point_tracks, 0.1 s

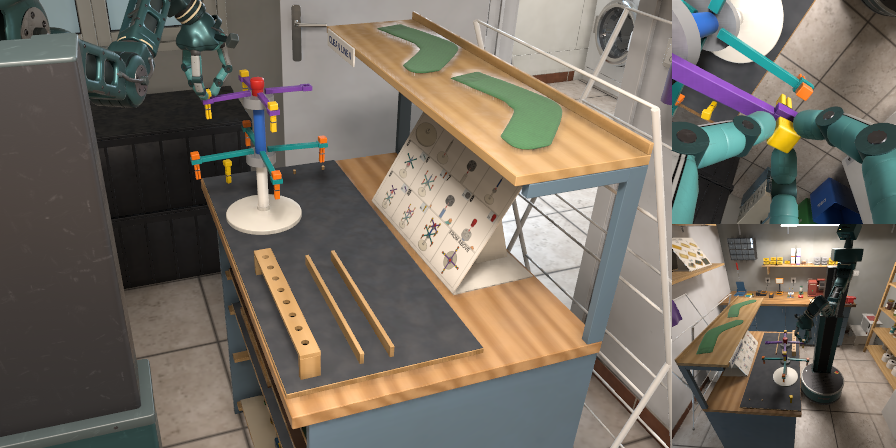R -274 -281 1451, 1 86 51, -92 21 -34, 17, tips 0 -16 152, 14 8 152, -16 9 152. Base. Camera 834, 1 -86 -51
0: (198.8, 32.2, 1.389)
1: (213.5, 88.0, 1.457)
2: (196.3, 90.5, 1.445)
3: (0.000, -0.016, 0.152)
4: (0.014, 0.008, 0.152)
5: (-0.016, 0.009, 0.152)
base: (0.000, 0.000, 0.000)

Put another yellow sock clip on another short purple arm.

0: (199.1, 33.7, 1.391)
1: (210.2, 89.9, 1.456)
2: (200.0, 91.4, 1.449)
3: (0.000, -0.014, 0.151)
4: (0.006, 0.007, 0.149)
5: (-0.008, 0.006, 0.149)
base: (0.000, 0.000, 0.001)
